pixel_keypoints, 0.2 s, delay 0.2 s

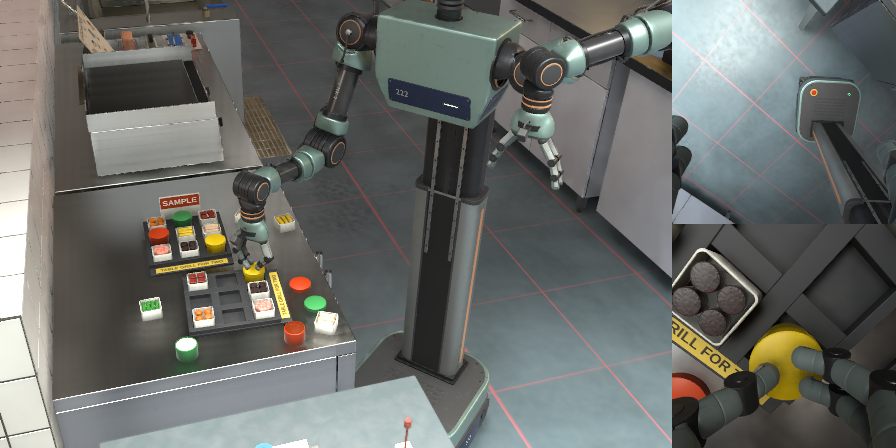R -213 107 1967, -3 84 55, -86 -30 41, 10, tips 0 -12 141, 12 13 143, -12 17 143. L 406 -114 1624, -2 84 55, -84 -31 44, 126, tips 0 75 145, 12 -74 147, -12 -74 147. Base. Camera 1226, 2 -84 -55

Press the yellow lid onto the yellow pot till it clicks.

R417510506422568507415565505t500504499i500499500m500494500 L693345499652407499716434499 B500500500
